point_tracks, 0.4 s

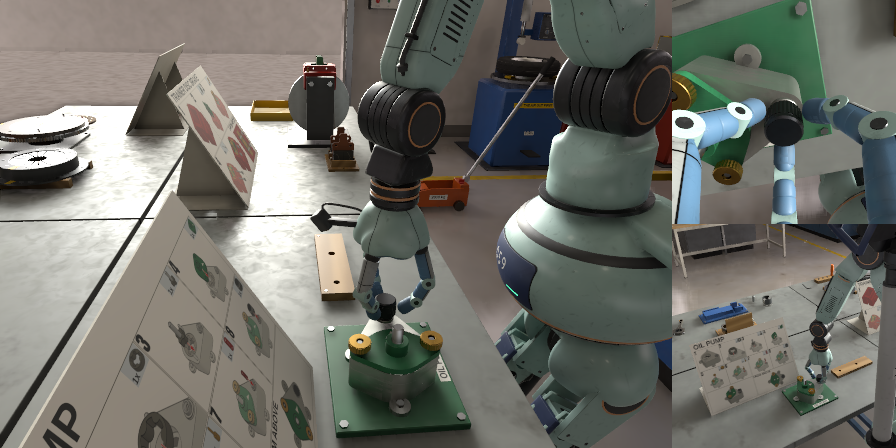R 67 106 628, -2 89 45, 64 -33 69, 33, tips 0 -24 146, 21 12 146, -21 12 146. Base. Camera 456, 2 -89 -45
0: (391.0, 221.8, 0.574)
1: (373.0, 309.7, 0.610)
2: (395.1, 292.2, 0.646)
3: (0.000, -0.024, 0.146)
4: (0.021, 0.012, 0.146)
5: (-0.021, 0.012, 0.146)
base: (0.000, 0.000, 0.000)

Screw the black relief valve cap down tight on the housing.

0: (391.3, 220.8, 0.574)
1: (388.1, 312.9, 0.602)
2: (381.0, 287.7, 0.653)
3: (0.000, -0.027, 0.147)
4: (0.022, 0.013, 0.146)
5: (-0.023, 0.013, 0.147)
